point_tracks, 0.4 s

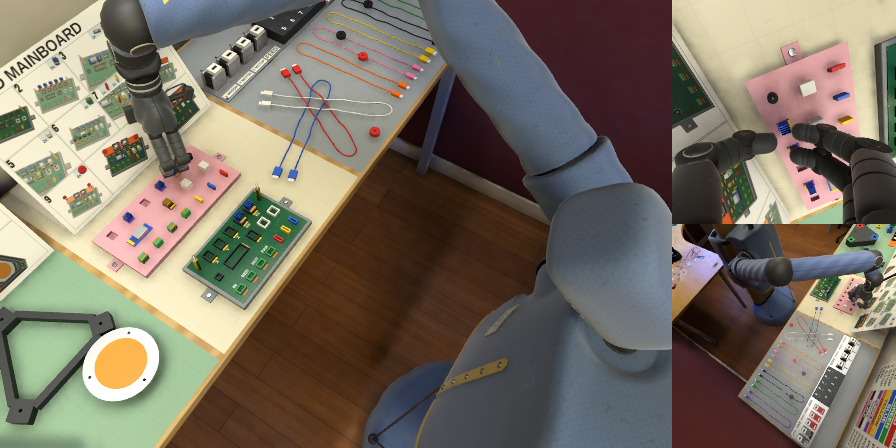R -347 -126 1042, -2 66 75, 55 63 -55, 15, tips 0 -19 159, 15 18 160, -15 18 160. Base. Camera 1618, 3 -52 -85
0: (153.1, 114.1, 0.953)
1: (164.5, 157.3, 1.052)
2: (170.8, 166.8, 1.033)
3: (0.000, -0.019, 0.159)
4: (0.015, 0.018, 0.160)
5: (-0.015, 0.018, 0.160)
base: (0.000, 0.000, 0.000)

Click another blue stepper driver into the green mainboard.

0: (153.1, 116.7, 0.957)
1: (165.1, 159.5, 1.056)
2: (171.3, 168.8, 1.037)
3: (0.000, -0.019, 0.158)
